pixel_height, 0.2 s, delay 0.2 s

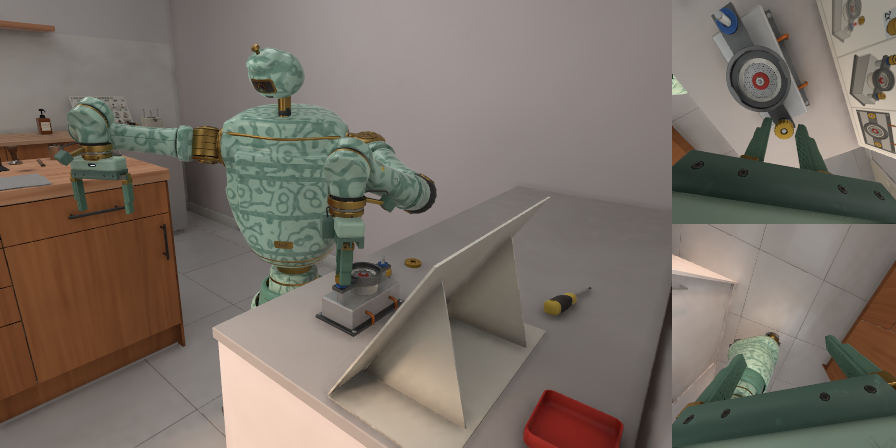R -549 294 950, 0 100 0, -99 0 10, 110. L 22 339 705, -1 100 1, 16 1 -99, 34. Base. Camera 447, 1 32 95, 100 -2 0

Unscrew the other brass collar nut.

R105206153 L342273107500508500466 B500500500
